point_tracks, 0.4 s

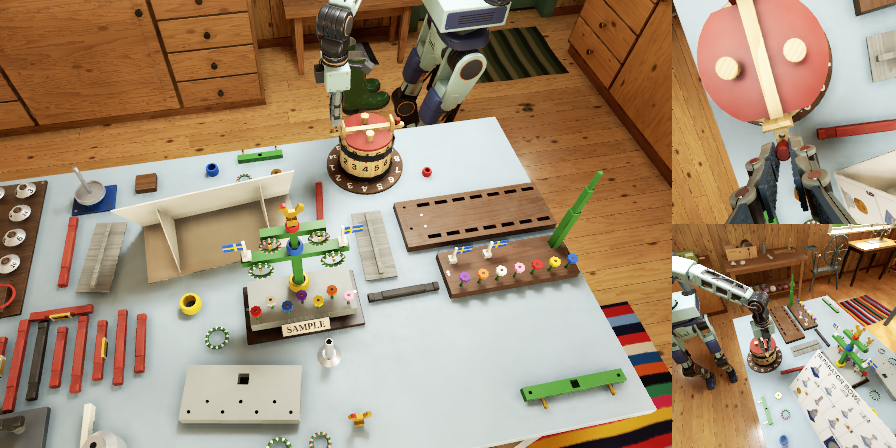R -2 -294 1339, 0 59 81, 18 80 -58, 13. Base. Camera 1108, 0 -58 -81
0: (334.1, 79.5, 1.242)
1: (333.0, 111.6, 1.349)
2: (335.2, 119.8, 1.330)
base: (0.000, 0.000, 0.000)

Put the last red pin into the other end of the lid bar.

0: (334.6, 80.3, 1.246)
1: (333.9, 114.0, 1.349)
2: (335.2, 118.9, 1.337)
